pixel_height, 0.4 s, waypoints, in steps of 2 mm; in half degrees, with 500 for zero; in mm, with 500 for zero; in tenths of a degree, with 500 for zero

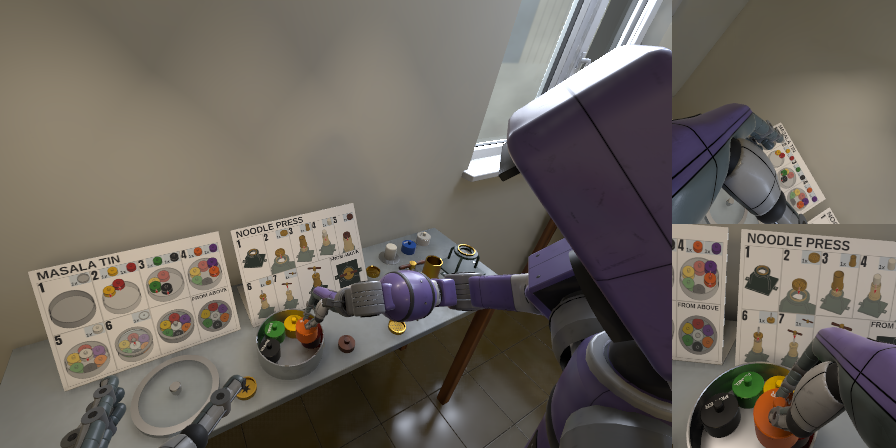R -33 656 536, -46 88 -13, -28 0 96, 3, tips 15 32 124, 16 56 125, 6 45 63, -10 42 57. L -136 298 156, 0 18 98, 99 -10 2, 96, tips 15 12 123, 21 -106 124, 4 -106 125, -13 -107 122. Base. Camera 1631, 3 55 84, 100 -6 0

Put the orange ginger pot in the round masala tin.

R289333485500486501497t501514495i502486495m500500500r499501499 L170390666500500500500
